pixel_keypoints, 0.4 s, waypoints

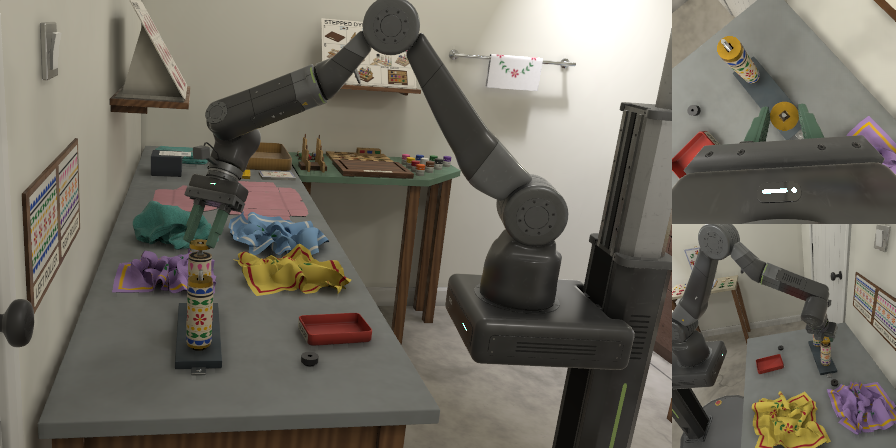R -262 28 1317, -29 93 -24, -91 -19 37, 41. Base. Camera 592, 8 -96 -28

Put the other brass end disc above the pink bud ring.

R385447503376535504354527502 B500500500
